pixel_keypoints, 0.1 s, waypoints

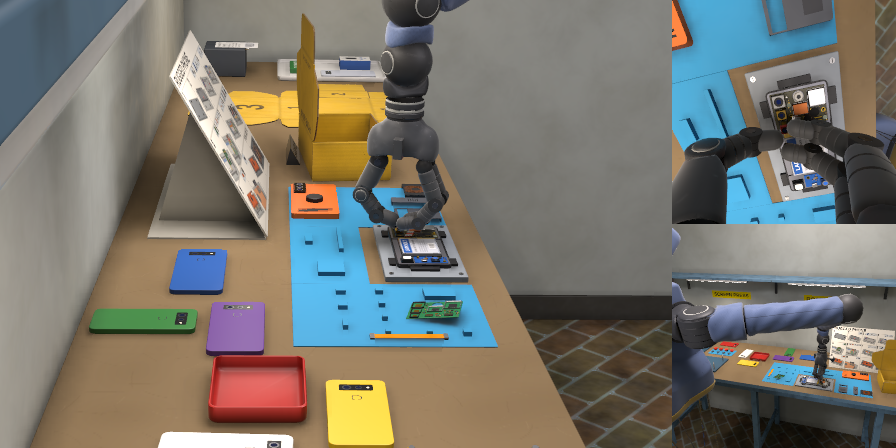R 101 3 1775, -2 95 32, 97 10 -21, 0, tips 0 -12 159, 15 13 161, -15 8 159. Base. Camera 622, 3 -94 -33

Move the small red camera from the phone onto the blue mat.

R562387501551495501566496501t500502498i500496498m500500500 B500500500
